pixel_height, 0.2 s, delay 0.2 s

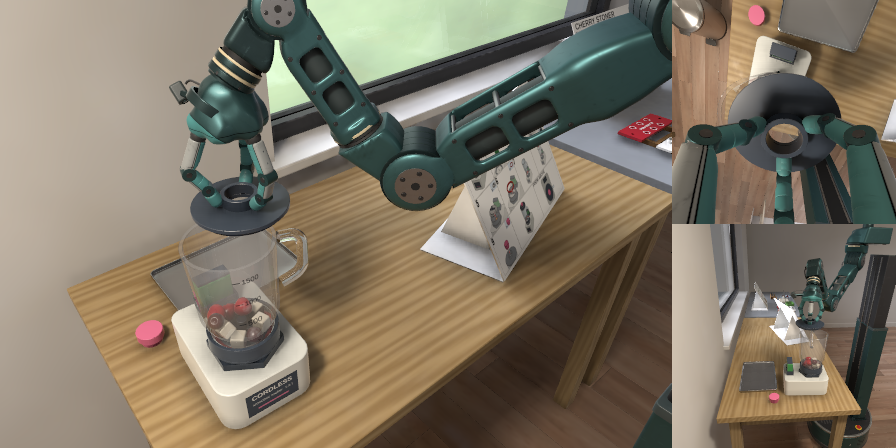R -139 386 603, -1 100 -1, 92 1 39, 46, tips 0 -31 151, 27 16 152, -27 16 152. Base. Camera 742, -1 59 81, 100 2 0

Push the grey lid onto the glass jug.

R226205349501492501485t500514495i480491492m520491492 B500500500
